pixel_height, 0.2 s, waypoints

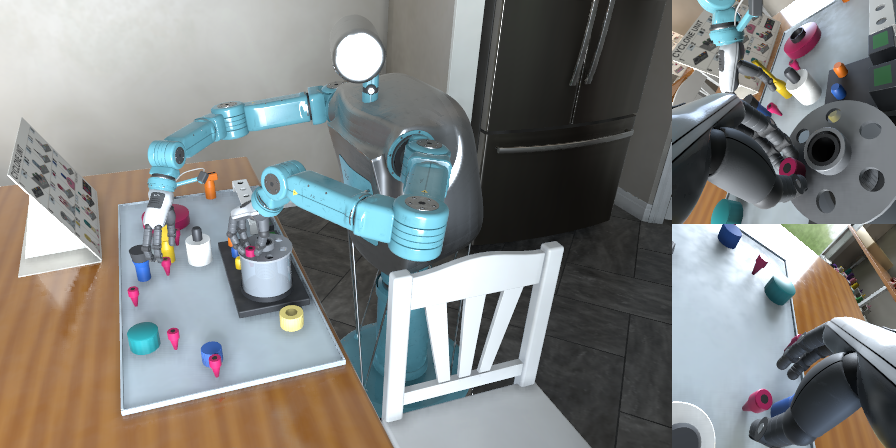R -404 724 1178, 0 100 0, -21 0 -98, 58, tips 15 10 124, 22 83 125, 4 83 125. L -182 659 1077, -2 100 1, 85 2 -52, 16, tips 15 -30 124, 22 -62 125, 4 -61 126. Base. Camera 804, 0 49 87, 100 0 0

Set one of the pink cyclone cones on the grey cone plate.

R164254064500500500478t500512500i500488500m500488500 L250247144500500500501t500501500i500499500m500498500 B500500500
